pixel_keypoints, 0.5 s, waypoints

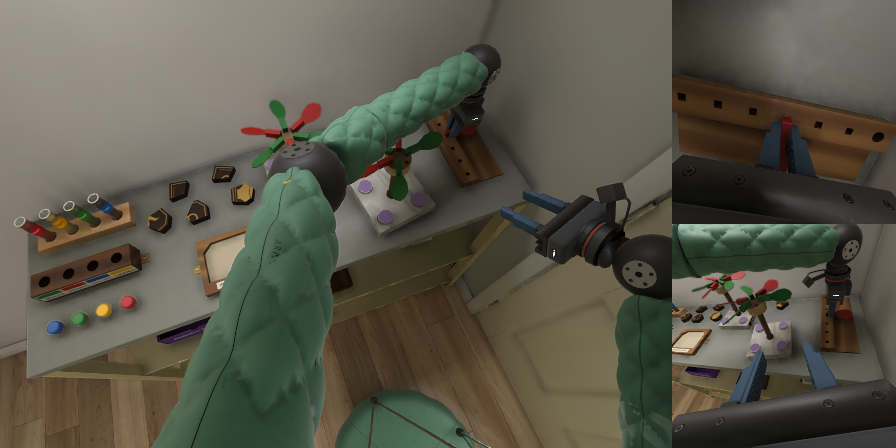R 327 -34 648, -50 -44 74, 80 -56 21, 47. L 308 -248 962, 2 42 91, -31 -86 41, 10. Base. Camera 1696, -5 -41 -91

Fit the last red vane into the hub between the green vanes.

R748517500667486500693455500 L632289436615339442619348446 B500500500
